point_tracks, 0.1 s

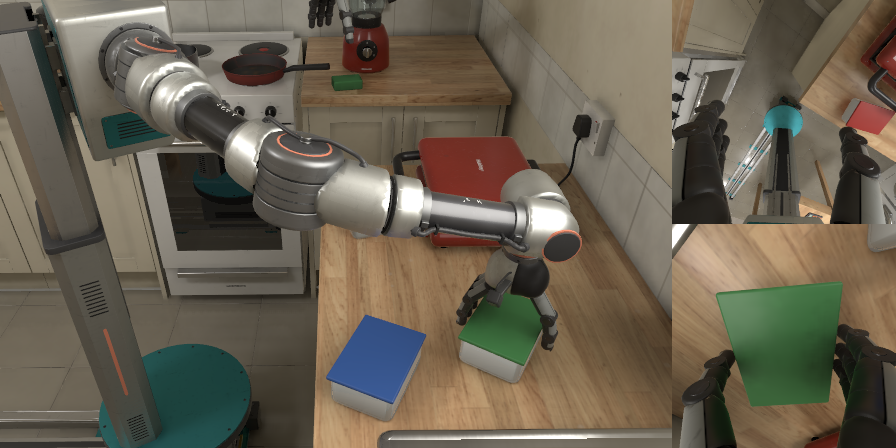R 275 162 927, 1 82 57, -83 -31 46, 116, tips 0 -67 146, 23 66 147, 0 66 147, -23 66 147. L -5 -465 1361, 1 82 57, 47 50 -73, 126, tips 0 76 145, 23 -74 147, 0 -74 147, -23 -74 147. Base. Camera 719, -1 -82 -57
0: (518.2, 265.3, 0.858)
1: (547.6, 339.8, 0.896)
2: (466.0, 307.2, 0.958)
3: (0.000, -0.067, 0.146)
4: (0.023, 0.066, 0.147)
5: (0.000, 0.066, 0.147)
6: (-0.023, 0.066, 0.147)
10: (332.2, -27.0, 1.292)
11: (347.9, 35.2, 1.308)
12: (319.1, 19.6, 1.414)
13: (0.000, 0.076, 0.145)
14: (0.023, -0.074, 0.147)
15: (0.000, -0.074, 0.147)
16: (-0.023, -0.074, 0.147)
base: (0.000, 0.000, 0.000)

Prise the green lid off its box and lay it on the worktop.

0: (517.4, 267.8, 0.861)
1: (541.4, 339.7, 0.903)
2: (470.4, 311.3, 0.957)
3: (0.000, -0.058, 0.147)
4: (0.023, 0.062, 0.149)
5: (0.000, 0.062, 0.149)
6: (-0.023, 0.062, 0.149)
10: (332.1, -27.1, 1.292)
11: (347.8, 35.2, 1.308)
12: (319.0, 19.5, 1.414)
